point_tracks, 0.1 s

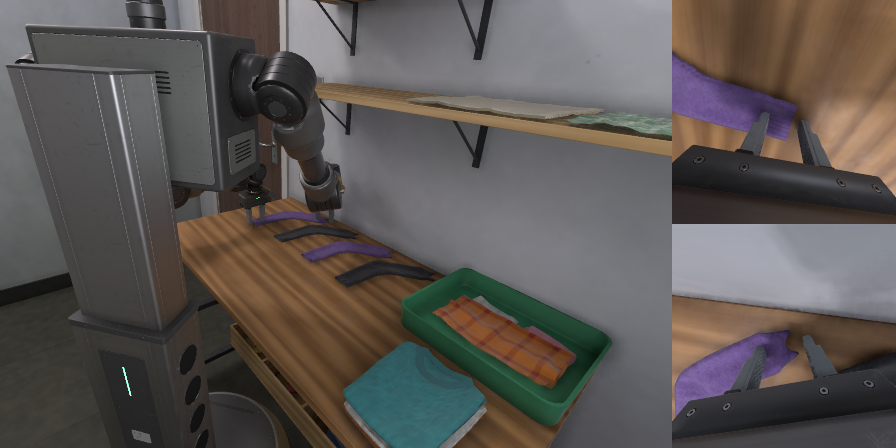R -46 -24 1426, 4 77 64, 87 29 -40, 52. L -310 -16 1378, -6 85 52, -75 30 -59, 41. Base. Camera 585, 5 -91 -41
0: (321.9, 192.5, 1.349)
1: (316.0, 214.6, 1.440)
2: (331.5, 219.7, 1.411)
10: (253.5, 191.2, 1.316)
11: (248.2, 221.3, 1.360)
12: (262.0, 216.7, 1.396)
base: (0.000, 0.000, 0.000)

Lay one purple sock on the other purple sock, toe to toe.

0: (321.9, 192.8, 1.350)
1: (316.0, 214.9, 1.441)
2: (331.5, 219.9, 1.413)
10: (253.7, 191.5, 1.316)
11: (248.2, 221.5, 1.361)
12: (262.1, 216.9, 1.397)
